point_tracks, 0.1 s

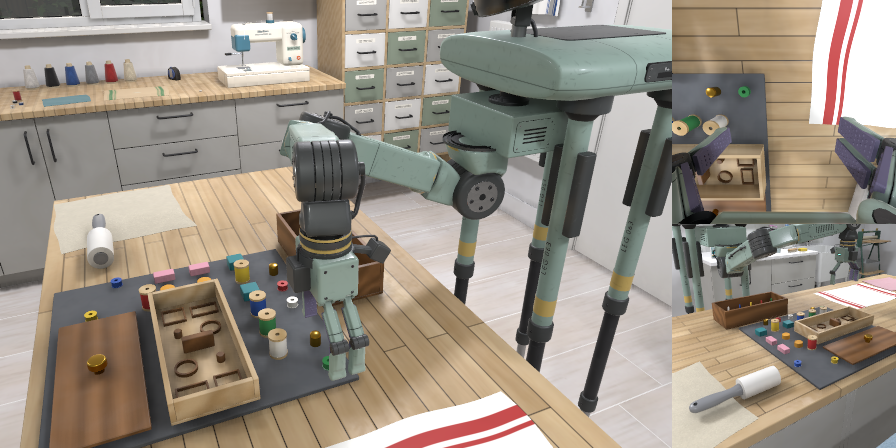R -12 159 702, 0 89 45, 39 41 -82, 120. Base. Camera 585, 0 -89 -45
0: (325.0, 264.6, 0.648)
1: (308.1, 312.4, 0.759)
2: (347.1, 375.3, 0.644)
base: (0.000, 0.000, 0.000)

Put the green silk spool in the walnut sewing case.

0: (325.5, 264.8, 0.647)
1: (308.4, 312.4, 0.759)
2: (347.5, 375.5, 0.644)
base: (0.015, -0.009, 0.004)
